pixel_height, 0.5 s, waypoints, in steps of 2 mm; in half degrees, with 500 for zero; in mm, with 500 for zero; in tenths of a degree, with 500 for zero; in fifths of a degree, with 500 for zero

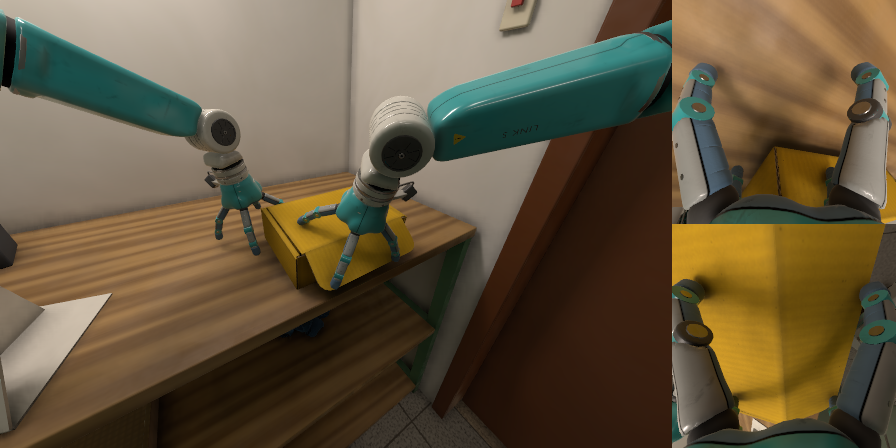R 22 234 345, -23 91 35, -27 29 -92, 126, tips 0 -92 110, 90 0 112, 0 92 111, -92 0 111. L -178 258 441, 14 98 17, -25 -13 96, 126, tips 0 85 116, 84 0 116, 0 -85 116, -87 0 115. Base. Head -2 29. Camera 1146, 0 49 87, 100 0 0

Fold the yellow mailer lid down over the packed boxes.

R341231463503500502500t500501500i502500499m500500500r501500500 L257226444500500500500t500500500i500500500m500500500r502500501 B500500500 E501500
